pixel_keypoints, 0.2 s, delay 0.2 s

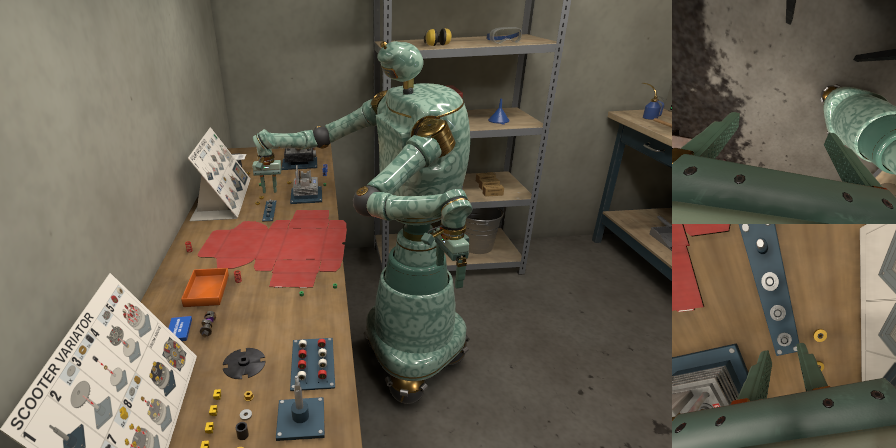R -277 -143 1971, 4 89 44, -100 6 -2, 34. L 322 137 1341, 4 89 46, -24 -43 87, 110. Base. Camera 832, -4 -89 -46

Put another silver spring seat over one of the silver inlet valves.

R430408501440448501427449501 L614515500 B500500500
